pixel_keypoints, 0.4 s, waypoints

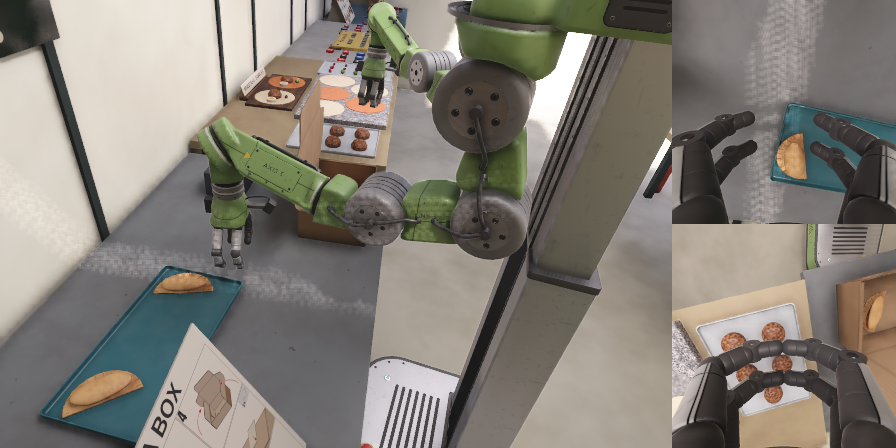R 105 -371 1394, -11 88 47, -33 41 -85, 0, tips 19 -7 130, 18 6 131, -18 6 130, -18 -7 130. L -214 60 935, -5 81 59, -4 59 -81, 62, tips 19 39 141, 18 -39 140, -18 -39 140, -18 39 140. Base. Camera 697, 7 -81 -58

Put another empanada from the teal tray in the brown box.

R538266500533324500531325500t500502500i500498498m500497499r500502499 L338485493343572496349537490t500500500i500500500m500500500r500500500 B500500500
